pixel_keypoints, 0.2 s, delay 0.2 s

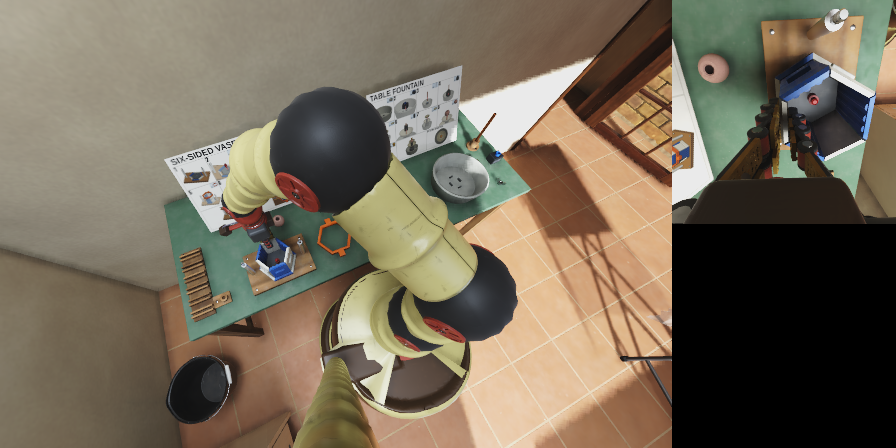R -224 61 841, -1 42 91, 40 83 -38, 7. Camera 903, 0 -42 -91

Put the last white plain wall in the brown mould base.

R422504500430518503434534496
